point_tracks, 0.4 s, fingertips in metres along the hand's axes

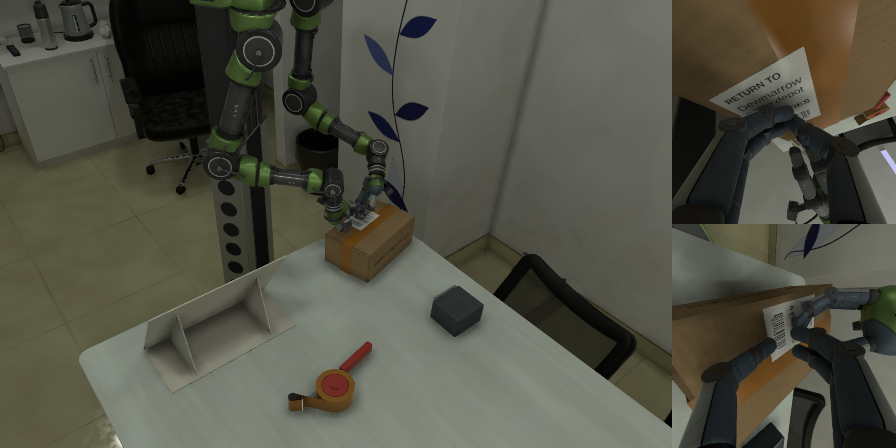R 53 -18 1985, 43 20 88, 45 -89 -1, 16, tips 0 -17 145, 12 16 147, -12 16 147. L 89 -32 2036, -40 91 12, 40 29 -87, 0, tips 0 9 144, 12 2 141, -12 -3 146. Base. Camera 2131, 2 -78 -62
0: (335.4, 210.0, 1.880)
1: (347.9, 222.5, 1.985)
2: (352.6, 213.2, 1.985)
3 thumb: (0.000, -0.017, 0.145)
4 index: (0.012, 0.016, 0.147)
5 middle: (-0.012, 0.016, 0.147)
10: (373.7, 182.7, 2.021)
11: (361.3, 214.7, 2.027)
12: (358.8, 213.1, 2.044)
13 thumb: (0.000, 0.009, 0.144)
14 index: (0.012, 0.002, 0.141)
15 middle: (-0.012, -0.003, 0.146)
base: (0.000, 0.000, 0.000)

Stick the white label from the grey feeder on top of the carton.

0: (338.3, 205.9, 1.876)
1: (350.6, 218.5, 1.982)
2: (355.2, 209.3, 1.981)
5 middle: (-0.012, 0.015, 0.147)
10: (376.1, 177.5, 2.015)
11: (363.8, 209.6, 2.022)
12: (361.3, 208.1, 2.039)
13 thumb: (0.000, 0.008, 0.144)
14 index: (0.012, -0.006, 0.146)
